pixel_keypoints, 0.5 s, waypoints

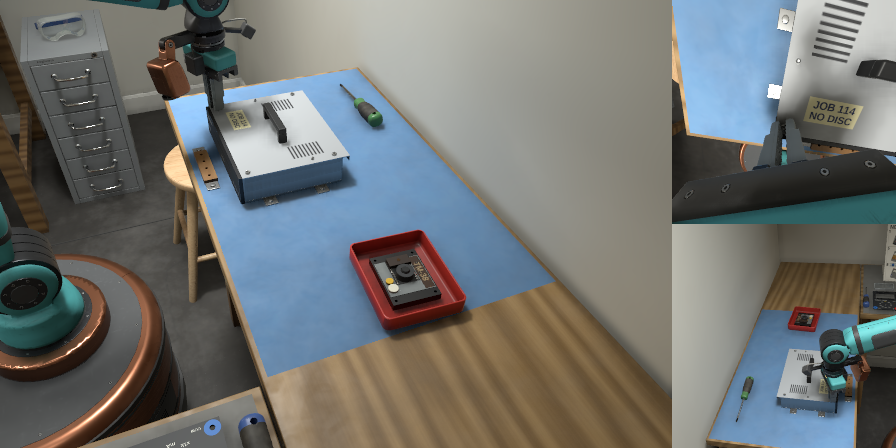R -245 -248 1107, -2 75 66, 72 47 -50, 8. Camera 633, 3 -74 -67

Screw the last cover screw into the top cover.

R372233500373313502388322499
